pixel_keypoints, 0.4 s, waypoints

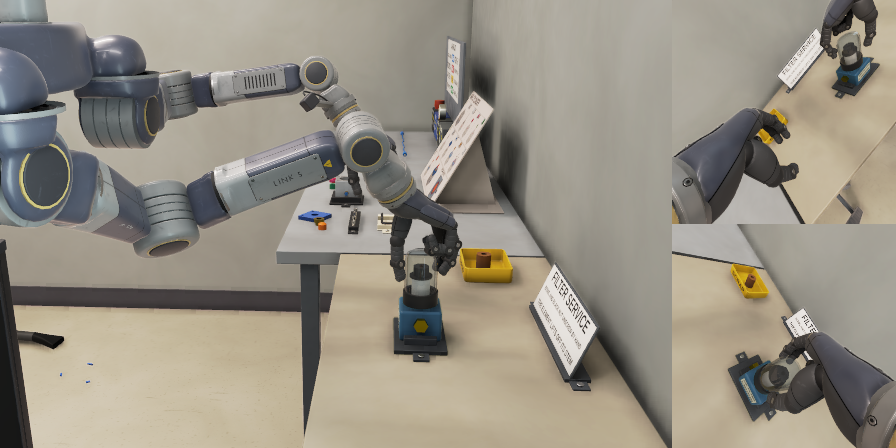R 130 68 1082, 0 96 29, 88 -14 45, 56, tips 15 11 125, 23 82 126, 6 82 125, -10 40 66, -21 39 60. L 67 -65 1335, 0 96 28, -91 -11 39, 40, tips 15 -19 124, 24 -75 125, 6 -74 125, -10 -41 65, -22 -39 59. Base. Camera 491, -1 -96 -28

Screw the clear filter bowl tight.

R586451500580577485587552515t500503500i500497500m500496500r500500499l500500500 L535352500519445501550449499t500500500i500500500m500500500r500500500l500500500
